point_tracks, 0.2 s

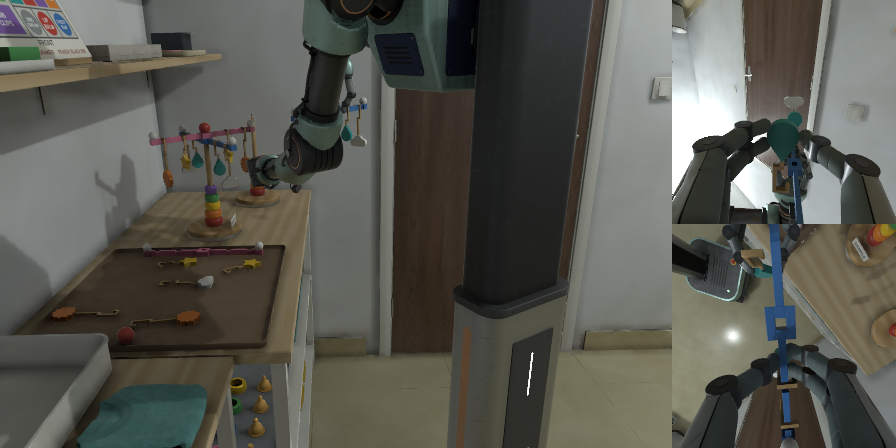R 13 -347 1561, 2 95 31, -79 -18 59, 2, tips 0 -10 145, 12 8 147, -12 9 146. L -40 -196 1491, 63 -27 73, -78 -19 60, 29, tips 0 24 145, 12 -22 146, -12 -22 147. Base. Camera 1390, -2 -94 -33
0: (338.7, 64.7, 1.523)
1: (342.2, 106.9, 1.554)
2: (336.4, 106.5, 1.567)
3: (0.000, -0.010, 0.145)
4: (0.012, 0.008, 0.147)
5: (-0.012, 0.009, 0.146)
10: (292.3, 161.8, 1.403)
11: (314.7, 153.3, 1.506)
12: (327.7, 155.1, 1.476)
13: (0.000, 0.024, 0.145)
14: (0.012, -0.022, 0.146)
15: (-0.012, -0.022, 0.147)
base: (0.000, 0.000, 0.000)

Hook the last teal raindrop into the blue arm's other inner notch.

0: (338.8, 66.6, 1.524)
1: (342.1, 108.7, 1.556)
2: (336.8, 108.4, 1.568)
3: (0.000, 0.013, 0.133)
4: (0.012, -0.014, 0.135)
5: (-0.012, -0.011, 0.135)
10: (292.4, 162.1, 1.403)
11: (316.5, 153.6, 1.502)
12: (325.7, 154.9, 1.481)
13: (0.000, 0.017, 0.143)
14: (0.012, -0.018, 0.145)
15: (-0.012, -0.017, 0.145)
